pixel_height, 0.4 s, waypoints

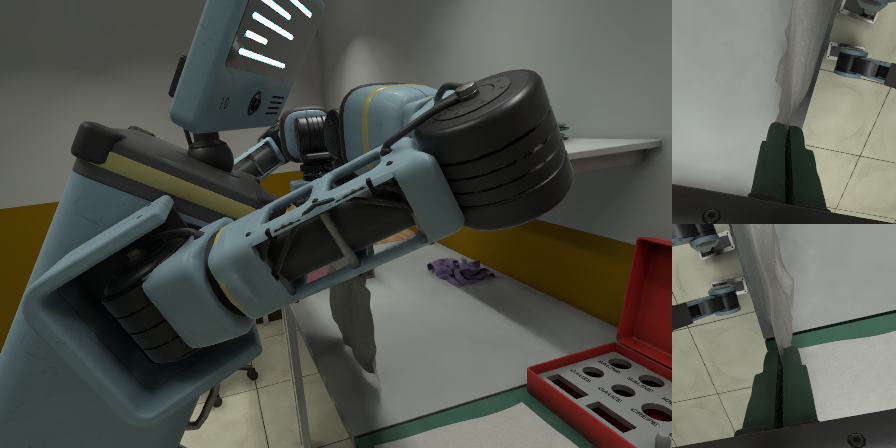R 21 227 630, -2 100 1, 96 1 28, 2. L -45 230 842, 0 100 1, -96 0 -29, 2. Base. Camera 466, -2 24 97, 100 10 0

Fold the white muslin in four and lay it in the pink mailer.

R377279213500500500498 L335246211500500499498 B500500500
